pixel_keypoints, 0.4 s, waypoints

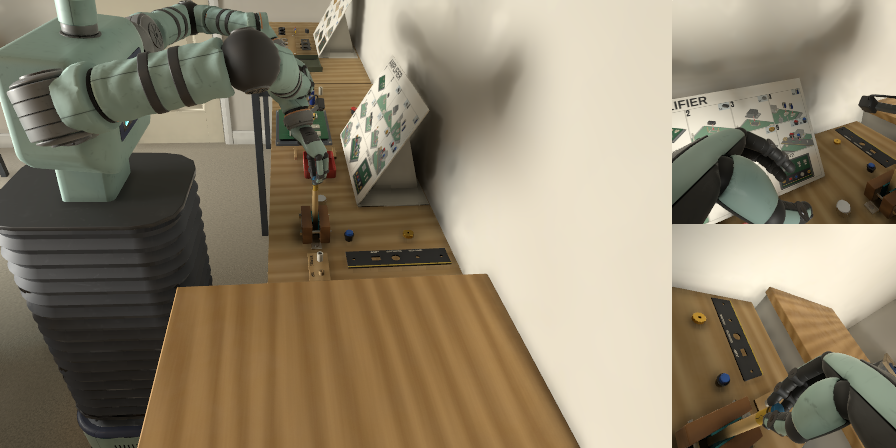R -45 -102 1020, -4 81 59, 52 52 -68, 4, tips 13 31 105, 20 47 105, 5 48 105. L -103 -332 1175, 2 100 -6, -100 2 -8, 31, tips 13 -17 104, 20 -61 106, 5 -61 105. Base. Camera 673, 3 -81 -59

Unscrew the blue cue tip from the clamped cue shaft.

R478354499474429492483430506t498515494i498494498m499492497 L458237500447305500470305500t500500500i500500500m500500500 B500500500
